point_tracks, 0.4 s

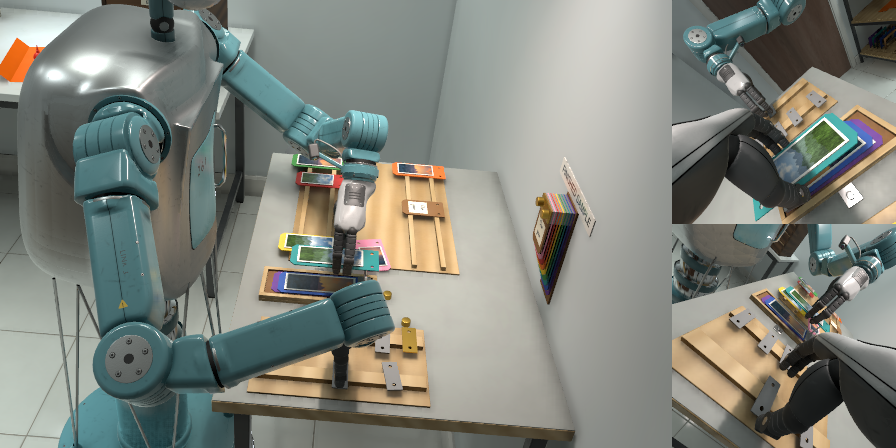R 8 207 1059, -7 81 58, 4 -58 81, 66, tips 15 6 124, 21 87 125, 4 87 125. L 9 56 1228, -11 82 56, 3 -56 83, 55, tips 15 -12 125, 21 -82 125, 4 -83 125. Base. Camera 808, 7 -82 -56
0: (346.4, 300.1, 0.989)
1: (339.0, 380.1, 1.024)
2: (340.9, 338.7, 1.094)
3: (0.015, 0.006, 0.124)
4: (0.021, 0.087, 0.125)
5: (0.004, 0.087, 0.125)
10: (348.5, 197.8, 1.160)
11: (340.5, 242.3, 1.259)
12: (339.5, 267.8, 1.197)
13: (0.015, -0.012, 0.125)
14: (0.021, -0.082, 0.125)
15: (0.004, -0.083, 0.125)
base: (0.000, 0.000, 0.000)

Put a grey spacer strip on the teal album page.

0: (346.4, 300.1, 0.989)
1: (339.0, 380.1, 1.024)
2: (341.0, 338.7, 1.094)
5: (0.004, 0.086, 0.125)
10: (342.8, 204.1, 1.157)
11: (335.0, 250.8, 1.249)
12: (333.9, 271.5, 1.200)
13: (0.015, -0.016, 0.125)
14: (0.021, -0.079, 0.125)
15: (0.004, -0.082, 0.125)
